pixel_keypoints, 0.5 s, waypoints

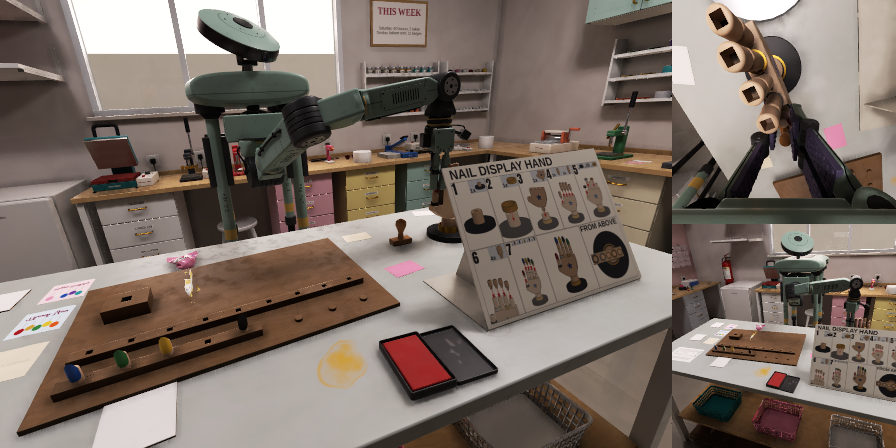R 280 -116 880, 5 94 34, 9 33 -94, 15. Base. Camera 378, -6 -94 -34

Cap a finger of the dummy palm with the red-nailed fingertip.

R601372500595435508602440492
